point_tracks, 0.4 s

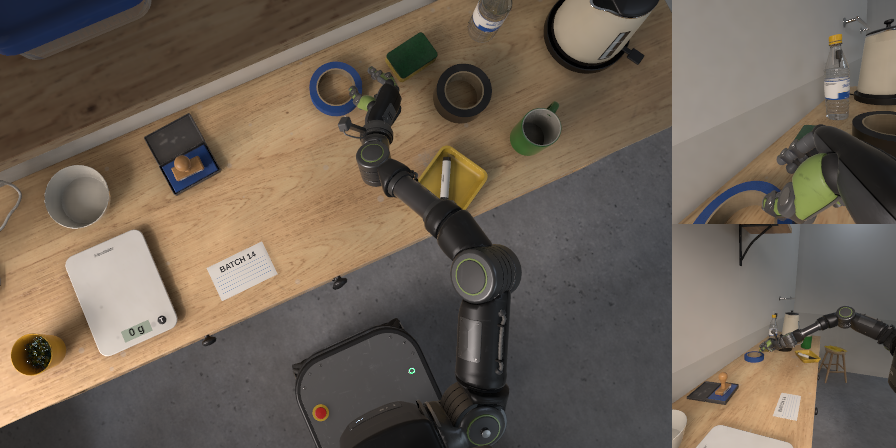R 60 -293 1338, -49 -56 67, 77 -64 3, 37, tips 16 23 114, 25 76 114, 6 77 115, -12 46 63, -26 44 58. Camera 1344, 1 -11 -99
0: (396.2, 106.7, 1.258)
1: (353.6, 90.3, 1.337)
2: (374.7, 72.7, 1.339)
3: (0.016, 0.023, 0.114)
4: (0.025, 0.076, 0.114)
5: (0.006, 0.077, 0.115)
6: (-0.012, 0.046, 0.063)
7: (-0.026, 0.044, 0.058)

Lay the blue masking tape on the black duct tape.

0: (383.4, 96.9, 1.281)
1: (344.1, 84.2, 1.367)
2: (364.7, 67.1, 1.369)
4: (0.025, 0.077, 0.114)
5: (0.006, 0.077, 0.114)
6: (-0.012, 0.047, 0.063)
7: (-0.026, 0.044, 0.057)
